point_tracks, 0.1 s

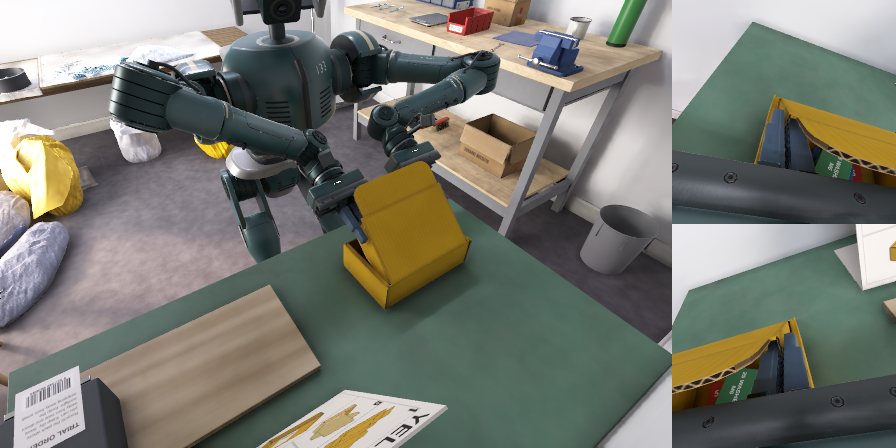R 53 20 666, 50 82 -28, -85 40 -34, 3. L 212 -54 742, 53 81 -27, -80 36 -48, 2. Base. Camera 580, -1 -74 -67
0: (331.1, 182.5, 0.700)
1: (368.9, 231.3, 0.670)
2: (358.6, 236.5, 0.662)
10: (404.8, 152.3, 0.774)
11: (435.0, 198.5, 0.737)
12: (442.2, 195.0, 0.748)
base: (0.000, 0.000, 0.000)

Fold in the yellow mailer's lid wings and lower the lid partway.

0: (331.2, 181.9, 0.703)
1: (372.2, 228.4, 0.674)
2: (357.3, 236.2, 0.662)
10: (403.0, 153.5, 0.776)
11: (433.4, 199.4, 0.739)
12: (440.0, 196.2, 0.748)
base: (0.000, 0.000, 0.001)
